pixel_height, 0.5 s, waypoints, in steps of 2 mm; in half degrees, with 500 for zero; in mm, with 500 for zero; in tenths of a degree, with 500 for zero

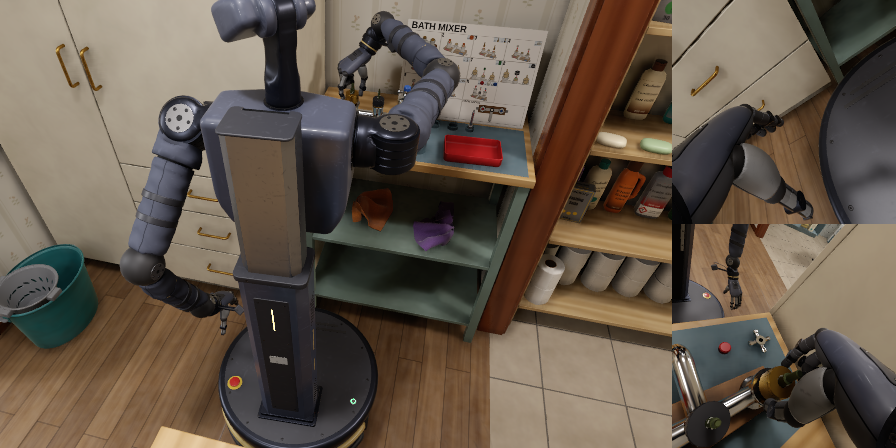R 59 699 1348, 1 100 0, -91 1 -42, 29, tips 16 17 125, 15 77 125, 6 45 63, -10 43 56, -22 42 51. L -335 1264 902, 0 100 0, -16 0 -99, 96, tips 15 12 123, 21 -106 124, 4 -106 125, -13 -107 122, -28 -104 102. Base. Camera 1673, 1 68 73, 100 -1 0

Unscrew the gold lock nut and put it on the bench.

R351093487500610501499t500500500i500500500m500500500r500500500l501499500 L228315204500500500500
